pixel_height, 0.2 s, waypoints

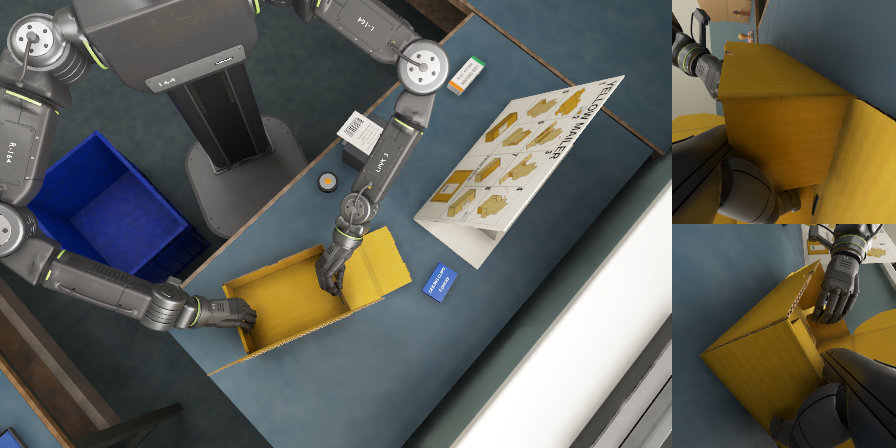R -207 1019 55, 14 93 -33, 95 -3 32, 4, tips 10 34 102, 18 50 103, 4 52 103, -10 53 101, -23 54 92. L 8 1013 131, 26 70 -66, 92 5 40, 0, tips 12 -34 104, 17 -43 105, 2 -44 104, -11 -44 102, -24 -44 92. Base. Camera 1045, 1 96 26, 100 -1 0

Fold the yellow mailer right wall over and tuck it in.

R240320012501500500496t505516494i500495499m500497499r500498500l500499500 L336285028501499501500t509461473i499521488m501507497r502506497l497504499 B500500500
